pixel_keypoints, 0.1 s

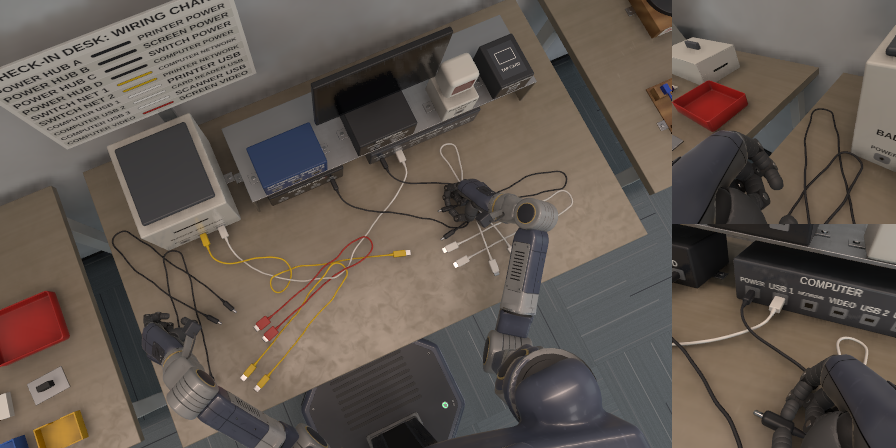R 273 -35 1263, -41 39 82, -35 -90 25, 0, tips 18 37 106, 18 59 109, 7 45 63, -10 42 57, -22 41 51. L -337 197 1104, 10 -29 95, 98 21 -4, 13, tips 17 -27 107, 17 -67 108, 7 -43 74, -10 -40 66, -22 -39 59. Base. Camera 1996, 0 -19 -98

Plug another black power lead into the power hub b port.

R638443477606478480605471478t504527480i507472477m500500500r499501499l500501499 L317680500350640500333634500t500500500i499499500m500500500r500500500l500501500 B500500500
